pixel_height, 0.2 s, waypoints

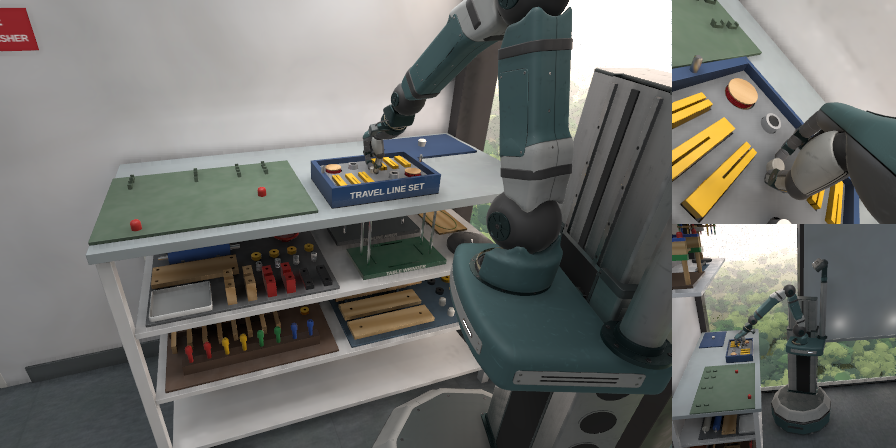R 104 404 1041, 1 100 3, -43 -2 90, 5, tips 15 33 124, 16 62 125, 7 45 63. Base. Camera 460, 0 49 87, 100 -1 0

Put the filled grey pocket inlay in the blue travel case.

R372166056500500500506t500495500i500504500m500500500 B500500500
